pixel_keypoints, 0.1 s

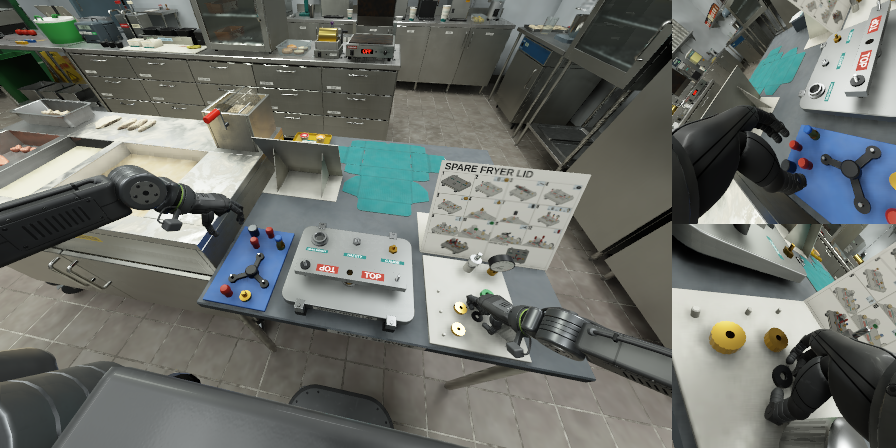R 384 255 611, 0 65 76, -34 -71 62, 22, tips 13 15 90, 14 64 91, 5 36 62, -8 34 55, -18 32 50. L -275 5 570, 0 65 76, -71 53 -46, 51, tips 12 -7 104, 20 -71 105, 5 -71 105, -8 -34 55, -18 -33 50. Base. Camera 1439, 0 -65 -76

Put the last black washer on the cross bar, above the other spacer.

R663611503643646506634628498t501504500i500496500m500500500l501500499 L372447501377514498405490504t500500500i500500500m500500500r500500499l500500500 B500500500
